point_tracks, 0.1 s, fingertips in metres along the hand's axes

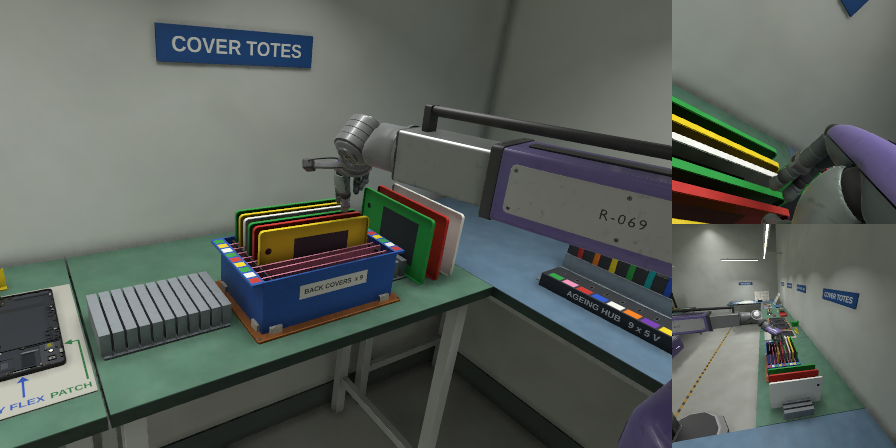R 16 -46 980, 0 80 61, -7 -60 79, 19, tips 15 30 122, 24 65 123, 6 65 123, -9 32 78, -18 32 70. Base. Camera 539, 9 -92 -38
0: (343.3, 150.2, 0.908)
1: (343.6, 206.4, 0.965)
2: (341.9, 195.8, 0.996)
3 thumb: (0.015, 0.030, 0.122)
4 index: (0.024, 0.065, 0.123)
5 middle: (0.006, 0.065, 0.123)
6 ring: (-0.009, 0.032, 0.078)
7 little: (-0.018, 0.032, 0.070)
base: (0.000, 0.000, 0.000)

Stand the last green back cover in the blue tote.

0: (354.3, 147.0, 0.942)
1: (355.3, 202.0, 0.996)
2: (357.7, 192.3, 1.027)
6 ring: (-0.009, 0.031, 0.077)
7 little: (-0.018, 0.032, 0.071)
